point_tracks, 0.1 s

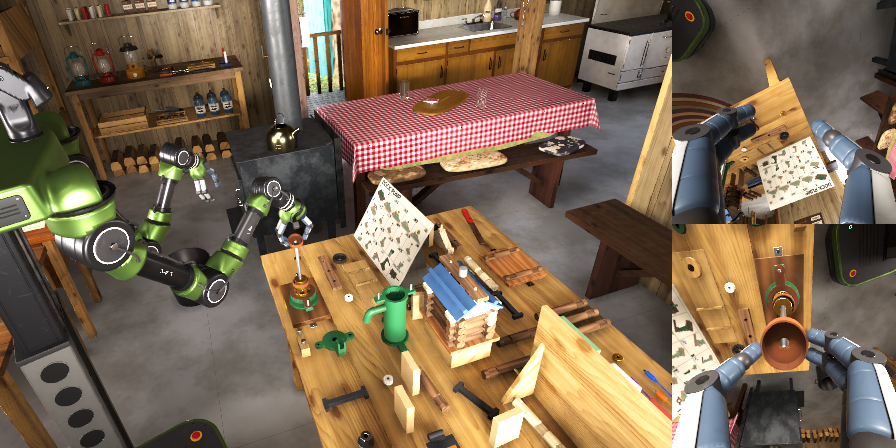R -138 48 1594, 3 78 63, -95 22 -23, 47, tips 0 -32 146, 12 33 147, -12 30 146. L -463 -124 1774, 31 71 64, 17 -70 69, 62, tips 0 40 145, 12 -39 146, -12 -39 147. Base. Camera 1190, -7 -84 -54
0: (291.3, 209.2, 1.518)
1: (303.7, 235.0, 1.602)
2: (284.8, 239.5, 1.586)
3: (0.000, -0.032, 0.146)
4: (0.012, 0.033, 0.147)
5: (-0.012, 0.030, 0.146)
10: (196.9, 165.4, 1.697)
11: (216.3, 183.4, 1.802)
12: (208.6, 197.5, 1.745)
13: (0.000, 0.040, 0.145)
14: (0.012, -0.039, 0.146)
15: (-0.012, -0.039, 0.147)
base: (0.000, 0.000, 0.000)

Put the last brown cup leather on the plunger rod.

0: (293.3, 217.8, 1.524)
1: (304.3, 241.5, 1.614)
2: (286.4, 245.7, 1.599)
3: (0.000, -0.030, 0.145)
4: (0.012, 0.031, 0.146)
10: (196.8, 165.4, 1.697)
11: (216.3, 183.3, 1.802)
12: (208.6, 197.6, 1.745)
